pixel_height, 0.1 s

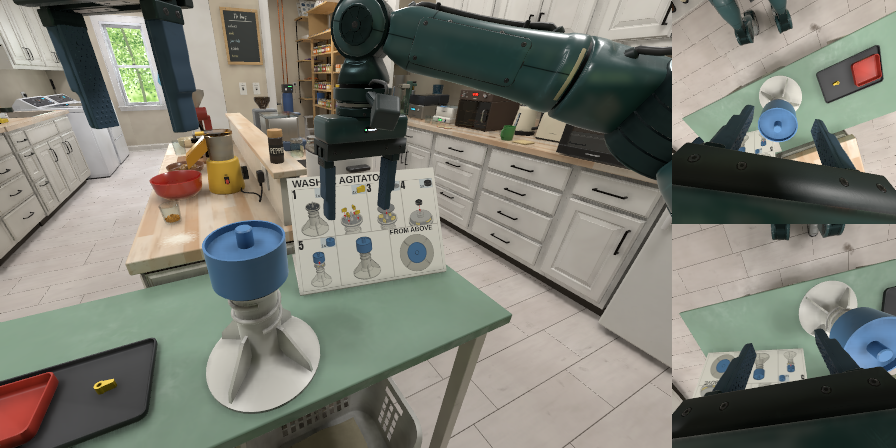R 31 164 371, 0 100 -1, -91 -1 -41, 77. L -165 29 254, 0 100 -1, -97 1 25, 75. Base. Camera 501, 0 47 88, 100 0 0

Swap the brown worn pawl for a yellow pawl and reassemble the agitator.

R323205334500501500470 L107151444500541500469 B500500500
